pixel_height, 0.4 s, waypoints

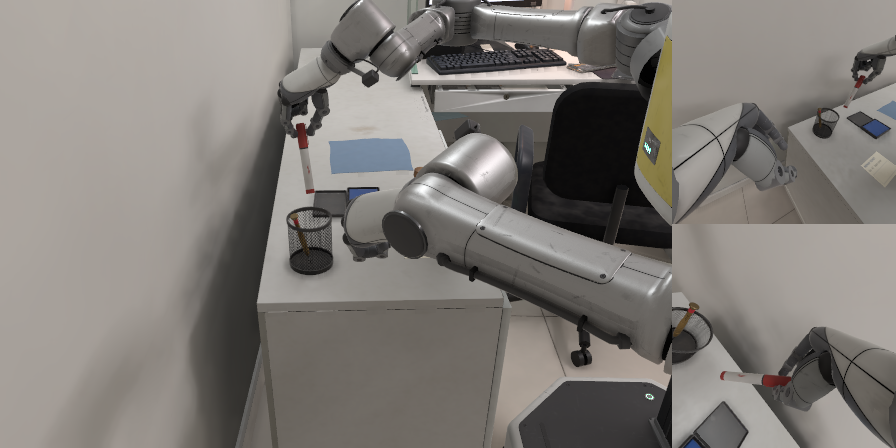R -74 441 1104, -7 94 33, -98 -1 -19, 6, tips 16 35 134, 17 66 135, 7 48 68, -11 46 60. L 57 438 694, 18 82 55, 97 -6 -23, 15, tips 15 -29 134, 16 -74 135, 7 -46 80, -11 -44 71. Camera 645, -1 51 86, 100 2 0

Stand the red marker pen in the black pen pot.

R300135224531488502494t500509497i501491497m500500500r500500500 L385242207500500500499t500501500i501500500m500500500r500501499
